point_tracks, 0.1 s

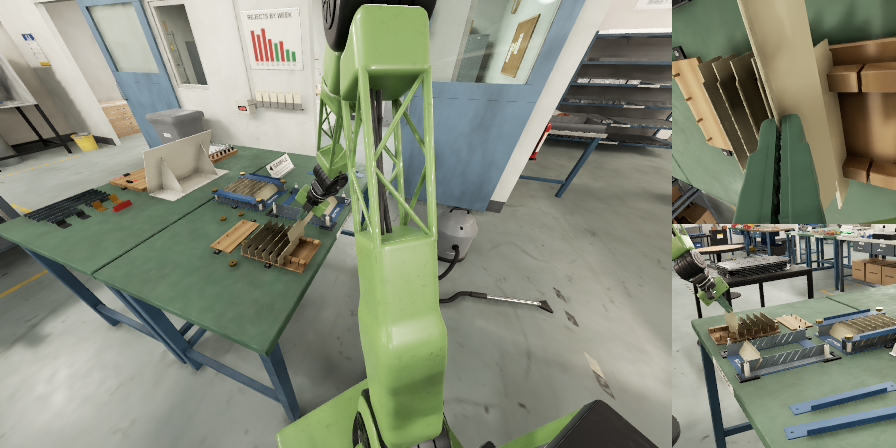R -140 -20 876, -51 56 65, 79 61 9, 1. Base. Camera 628, 0 -80 -60
0: (312.7, 198.6, 0.797)
1: (296.9, 216.3, 0.875)
2: (301.2, 219.6, 0.877)
base: (0.000, 0.000, 0.000)

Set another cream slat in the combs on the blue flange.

0: (311.7, 191.7, 0.831)
1: (298.9, 211.0, 0.911)
2: (303.0, 213.8, 0.911)
